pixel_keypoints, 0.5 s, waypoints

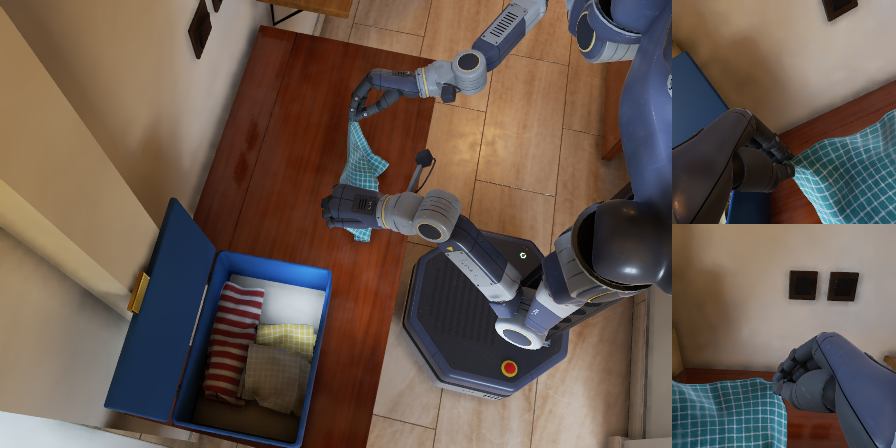R 46 -223 1222, -62 64 45, -78 -57 -24, 0, tips 17 49 124, 22 59 125, 4 50 127, -13 47 122, -28 49 109. L 3 -39 1147, -30 9 95, 92 27 27, 0, tips 13 -42 125, 21 -51 126, 4 -49 126, -12 -47 122, -28 -49 109. Base. Camera 1233, 2 -37 -93

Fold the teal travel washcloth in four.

R532278527502347527495339527t502528485i498485494m501488493r500501500l500501500 L494460533481474530472470530t506467483i498518491m501510495r500499500l500499500 B500500500
